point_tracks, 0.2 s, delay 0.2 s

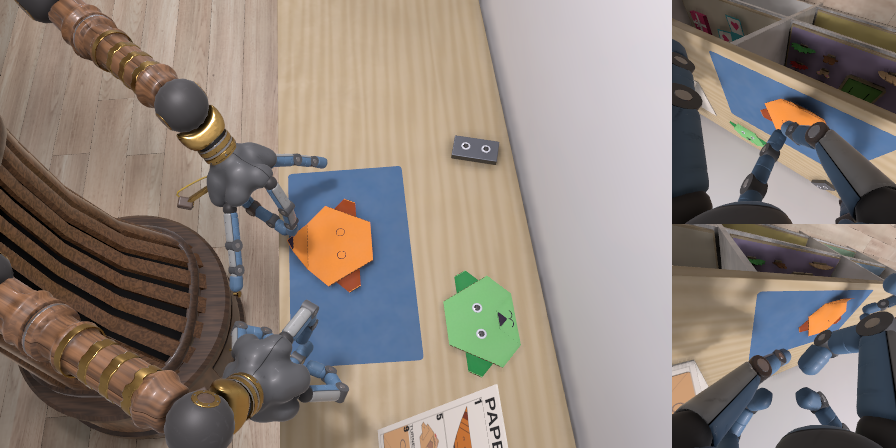R -49 196 1002, 40 -15 91, 36 -88 -30, 14, tips 0 0 179, 34 0 132, 0 34 132, -34 0 132. L -90 5 1129, 53 67 52, -69 -1 72, 0, tips 0 8 180, 142 0 161, 0 -9 180, -146 0 157. Base. Camera 1077, -6 -47 -88
0: (266.8, 375.0, 0.893)
1: (300.4, 355.9, 1.007)
2: (307.9, 338.0, 0.996)
3: (0.000, 0.000, 0.179)
4: (0.034, 0.000, 0.132)
5: (0.000, 0.034, 0.132)
6: (-0.034, 0.000, 0.132)
10: (244.0, 178.3, 1.066)
11: (281.1, 225.7, 1.136)
12: (288.2, 225.9, 1.122)
13: (0.000, 0.008, 0.180)
14: (0.142, 0.000, 0.161)
15: (0.000, -0.009, 0.180)
16: (-0.146, 0.000, 0.157)
base: (0.000, 0.000, 0.000)

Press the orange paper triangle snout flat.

0: (246.7, 359.0, 0.916)
1: (285.0, 338.7, 1.028)
2: (292.0, 321.4, 1.015)
4: (0.035, 0.000, 0.132)
10: (275.7, 164.8, 1.084)
11: (299.1, 223.1, 1.140)
12: (304.7, 225.0, 1.123)
13: (0.000, 0.003, 0.177)
14: (0.139, 0.000, 0.164)
15: (0.000, -0.002, 0.177)
16: (-0.136, 0.000, 0.165)
